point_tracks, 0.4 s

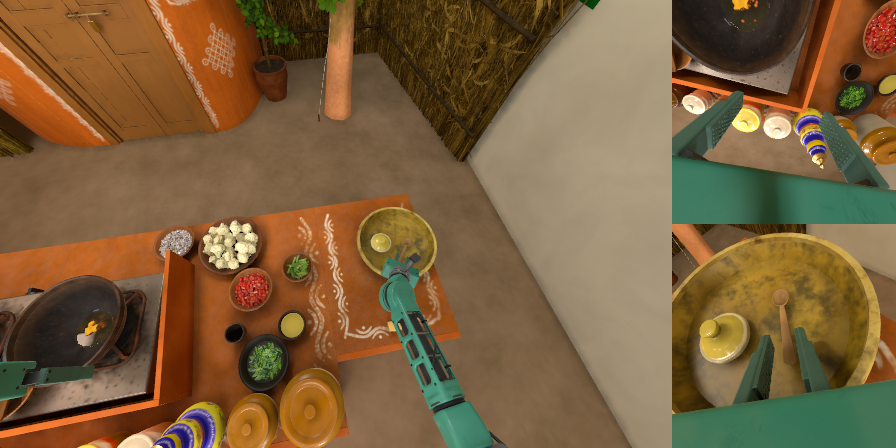R 245 121 890, 31 -34 89, 92 35 -18, 28. L -531 291 451, 0 47 88, 98 -16 8, 104. Base. Camera 870, 0 -47 -88
0: (399.0, 272.8, 0.784)
1: (395.0, 253.4, 0.895)
2: (407.6, 258.3, 0.886)
10: (-35.7, 387.0, 0.345)
11: (86.9, 371.6, 0.456)
12: (15.2, 385.6, 0.445)
base: (0.000, 0.000, 0.000)

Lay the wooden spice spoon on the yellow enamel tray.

0: (403.3, 270.8, 0.707)
1: (392.9, 247.7, 0.822)
2: (418.2, 257.5, 0.805)
10: (-35.7, 387.1, 0.345)
11: (86.9, 371.6, 0.456)
12: (15.2, 385.6, 0.445)
